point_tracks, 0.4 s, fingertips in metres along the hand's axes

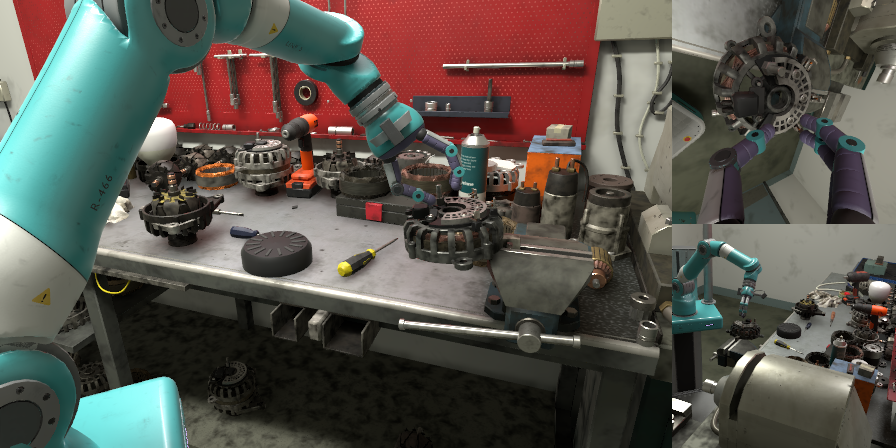R 134 -44 619, 62 76 16, 77 -57 -27, 24, tips 0 -16 122, 10 22 123, -10 22 123. Camera 409, -5 -93 -37
0: (381.8, 115.8, 0.599)
1: (423.4, 199.0, 0.625)
2: (451.6, 179.0, 0.613)
3 thumb: (0.000, -0.016, 0.122)
4 index: (0.010, 0.022, 0.123)
5 middle: (-0.010, 0.022, 0.123)

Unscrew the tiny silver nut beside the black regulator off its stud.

0: (391.0, 112.4, 0.609)
1: (414.0, 202.9, 0.631)
2: (449.5, 186.5, 0.614)
3 thumb: (0.000, -0.023, 0.122)
4 index: (0.010, 0.023, 0.123)
5 middle: (-0.010, 0.023, 0.123)
